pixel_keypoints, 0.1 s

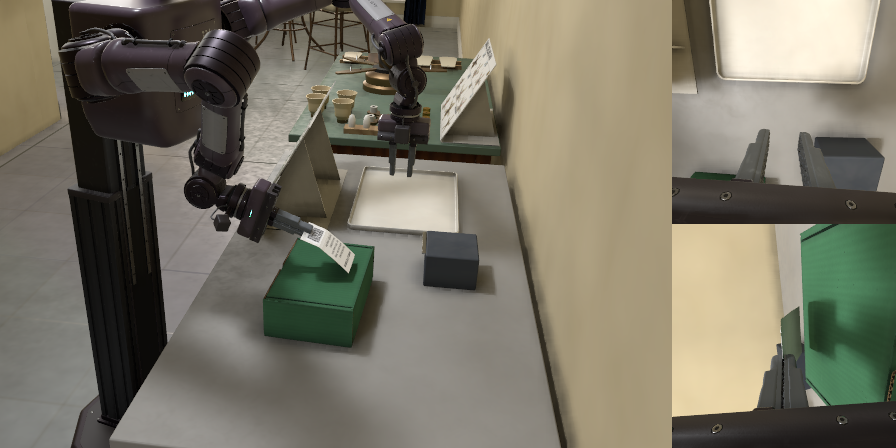R -59 12 1361, 92 39 2, -36 81 46, 0. L 147 -122 1602, -3 90 43, 98 11 -17, 28. Base. Camera 1546, 2 -90 -44

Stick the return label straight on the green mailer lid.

R407475497466503495461520497 L567342500 B500500500
